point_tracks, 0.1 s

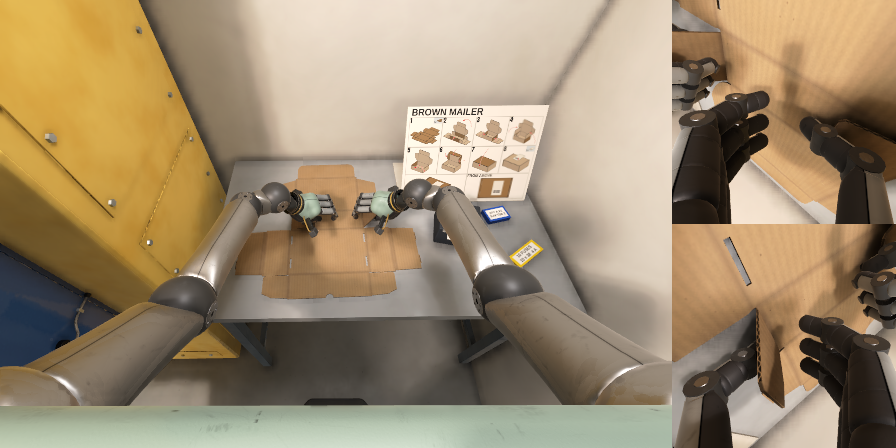R 92 -34 952, -48 17 86, -82 -44 -37, 29, tips 0 -24 145, 23 22 146, 0 22 146, -23 22 146. L -37 -29 947, 48 15 86, -81 45 37, 29, tips 0 24 145, 23 -22 147, 0 -22 147, -23 -22 147. Base. Head 0 54. Camera 1644, 0 -58 -82
0: (388.5, 203.5, 0.849)
1: (370.3, 215.7, 0.961)
2: (358.2, 208.7, 0.943)
3: (0.000, -0.024, 0.145)
4: (0.023, 0.022, 0.146)
5: (0.000, 0.022, 0.146)
6: (-0.023, 0.022, 0.146)
10: (300.8, 206.0, 0.844)
11: (316.9, 217.3, 0.956)
12: (329.3, 210.1, 0.938)
13: (0.000, 0.024, 0.145)
14: (0.023, -0.022, 0.147)
15: (0.000, -0.022, 0.147)
16: (-0.023, -0.022, 0.147)
base: (0.000, 0.000, 0.000)
head: (-0.002, 0.949)

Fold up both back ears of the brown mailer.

0: (382.8, 201.1, 0.839)
1: (370.7, 213.9, 0.955)
2: (357.3, 208.0, 0.943)
4: (0.023, 0.023, 0.146)
5: (0.000, 0.023, 0.146)
6: (-0.023, 0.023, 0.146)
10: (296.8, 205.6, 0.841)
11: (313.8, 216.9, 0.953)
12: (326.2, 209.3, 0.935)
head: (-0.004, 0.950)
